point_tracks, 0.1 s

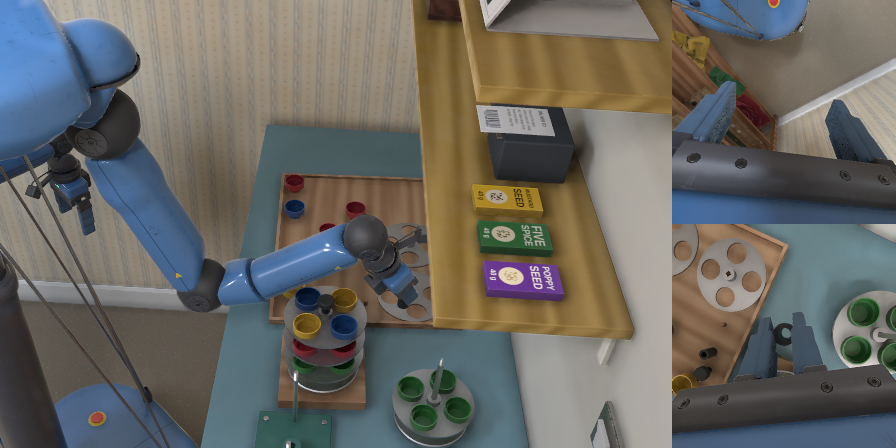R 133 130 1465, 37 48 79, 57 56 -60, 20. L -603 -15 1781, -4 75 66, -70 -49 52, 94. Base. Camera 2085, 5 -76 -65
0: (384.4, 263.3, 1.370)
1: (397.8, 284.7, 1.477)
2: (410.8, 297.3, 1.453)
10: (65.8, 175.6, 1.702)
11: (63.2, 204.9, 1.810)
12: (88.7, 228.7, 1.751)
base: (0.000, 0.000, 0.000)

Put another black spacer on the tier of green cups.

0: (397.0, 275.2, 1.327)
1: (411.0, 297.5, 1.432)
2: (422.6, 308.7, 1.411)
